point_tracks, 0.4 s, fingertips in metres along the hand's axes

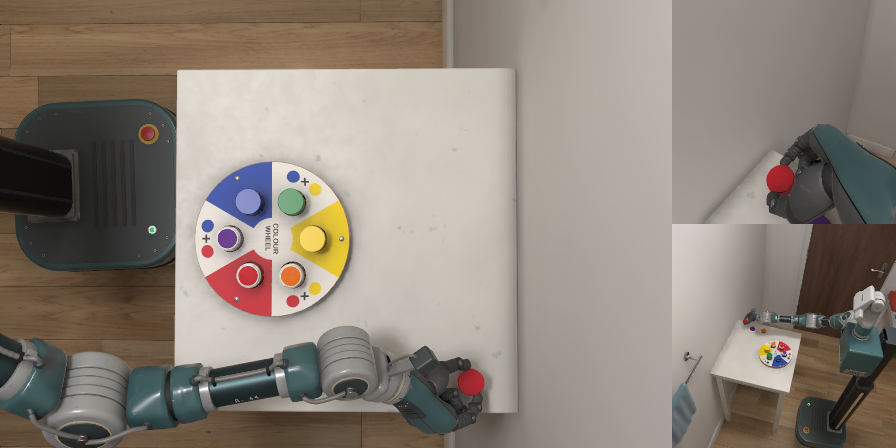R 190 227 987, 68 -21 70, 33 94 -4, 21, tips 15 21 124, 15 70 125, 6 44 68, -10 40 61, -21 40 55. Camera 1052, -3 -3 -100
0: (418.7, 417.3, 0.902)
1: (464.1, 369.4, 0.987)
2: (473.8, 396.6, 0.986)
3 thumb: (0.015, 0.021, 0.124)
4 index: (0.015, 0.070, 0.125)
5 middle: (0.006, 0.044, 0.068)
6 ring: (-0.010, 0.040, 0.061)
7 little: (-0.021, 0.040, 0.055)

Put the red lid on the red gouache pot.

0: (360.7, 400.4, 0.882)
1: (409.4, 350.9, 0.968)
2: (418.0, 367.6, 0.967)
3 thumb: (0.016, 0.030, 0.123)
4 index: (0.016, 0.063, 0.124)
5 middle: (0.006, 0.045, 0.065)
6 ring: (-0.010, 0.042, 0.059)
7 little: (-0.021, 0.041, 0.053)
